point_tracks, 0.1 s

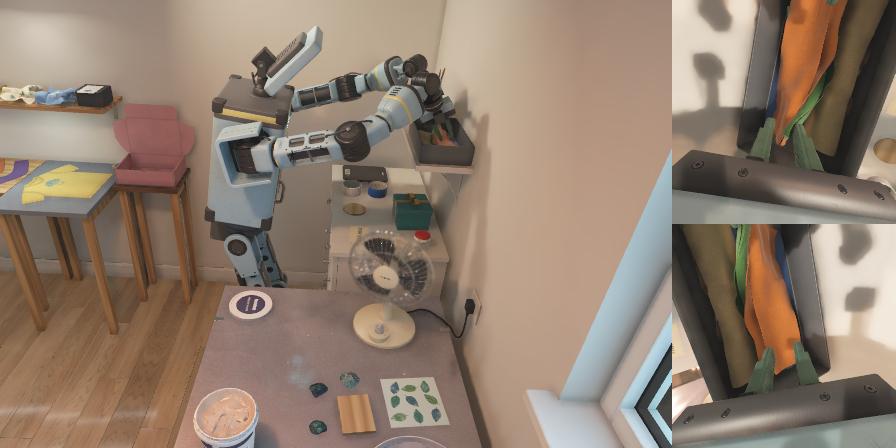R 375 -307 1641, 44 66 61, 89 -39 -23, 27. L 376 -391 1782, 44 85 28, -89 38 24, 27. Base. Camera 1129, 6 -85 -52
0: (433.2, 105.2, 1.569)
1: (438.0, 136.4, 1.647)
2: (450.8, 130.6, 1.636)
10: (423.5, 87.9, 1.748)
11: (430.0, 120.7, 1.788)
12: (441.9, 115.3, 1.777)
base: (0.000, 0.000, 0.000)

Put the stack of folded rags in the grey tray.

0: (431.3, 99.5, 1.560)
1: (436.1, 131.2, 1.638)
2: (449.0, 125.3, 1.627)
10: (421.8, 83.0, 1.739)
11: (428.3, 116.1, 1.778)
12: (440.2, 110.7, 1.767)
